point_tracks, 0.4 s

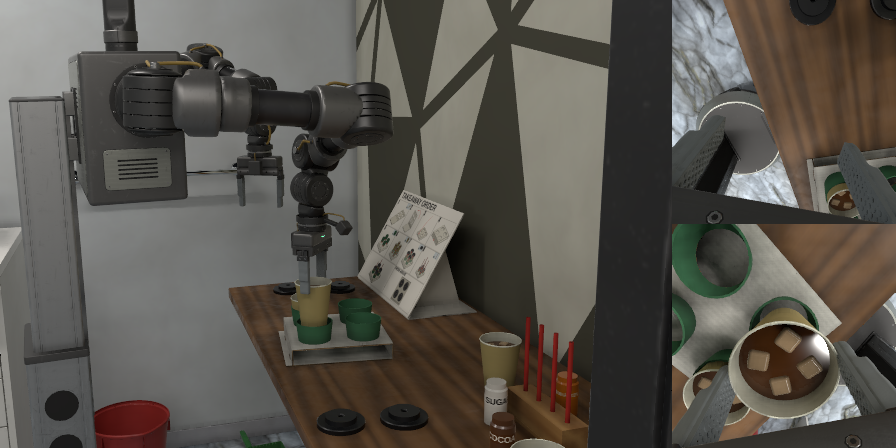R -49 129 1639, 1 98 19, -37 18 -91, 79. L -197 -58 1971, 1 98 19, 97 4 -24, 93. Base. Camera 614, -1 -98 -20
0: (311.4, 228.3, 1.616)
1: (321.2, 276.5, 1.684)
2: (303.3, 288.0, 1.594)
10: (258.7, 155.5, 1.948)
11: (280.7, 201.7, 1.957)
12: (239.9, 200.4, 1.985)
base: (0.000, 0.000, 0.000)

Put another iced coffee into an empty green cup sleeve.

0: (311.8, 253.1, 1.626)
1: (320.8, 300.5, 1.690)
2: (304.7, 312.1, 1.608)
10: (258.7, 155.5, 1.947)
11: (280.6, 201.7, 1.957)
12: (239.9, 200.4, 1.984)
